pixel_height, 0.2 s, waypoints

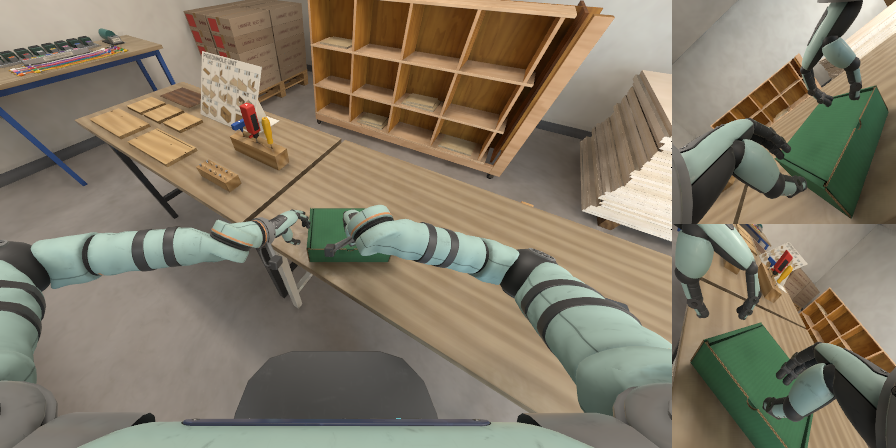R 36 470 335, -1 100 9, -15 -9 99, 28, tips 13 19 104, 17 58 105, 3 60 105. L -90 477 349, 31 93 21, -42 34 -84, 36, tips 13 -15 105, 17 -63 105, 3 -64 106. Base. Head 0 49. Camera 610, 0 78 62, 100 0 0

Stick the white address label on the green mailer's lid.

R349235139500500500502t500499500i500502500m500500500 L301232133500500500501t500500500i500500500m500500500 B499501494
